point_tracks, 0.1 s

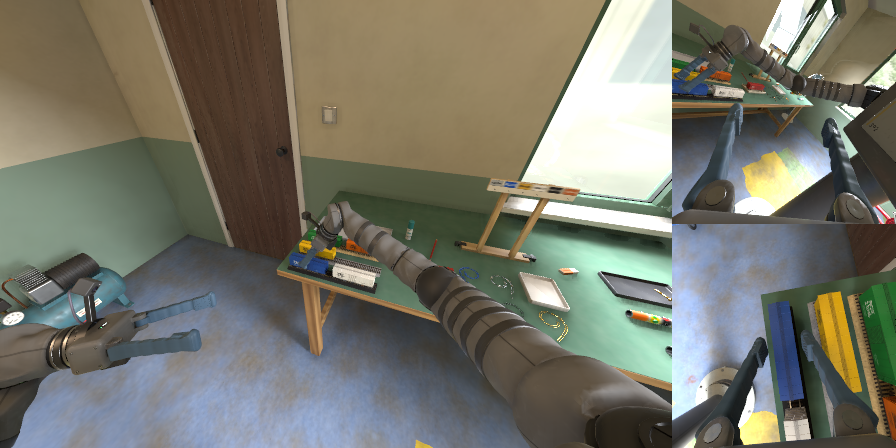R -106 128 842, -47 61 63, 35 -53 77, 54. L -247 172 415, 94 -13 31, 33 14 -93, 124. Camera 645, 0 -83 -56
0: (320.6, 238.9, 0.765)
1: (302.2, 263.6, 0.813)
2: (311.0, 250.8, 0.870)
10: (121.1, 334.3, 0.378)
11: (190.6, 340.9, 0.347)
12: (209.1, 298.3, 0.482)

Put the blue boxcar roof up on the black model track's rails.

0: (321.7, 228.7, 0.728)
1: (301.1, 257.1, 0.767)
2: (312.5, 241.0, 0.839)
